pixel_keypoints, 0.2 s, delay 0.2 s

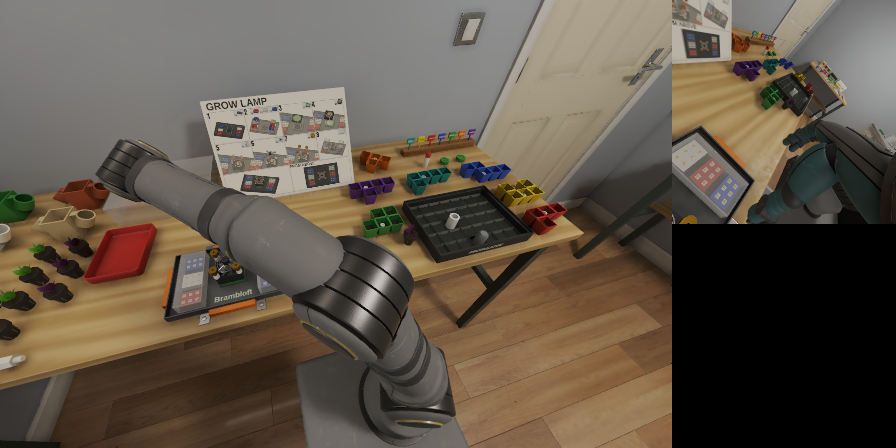R -154 28 484, 0 67 74, 96 -21 19, 80, tips 13 -7 104, 17 86 105, 4 85 105. Base. Camera 549, 0 -67 -74

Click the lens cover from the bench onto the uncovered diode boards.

done
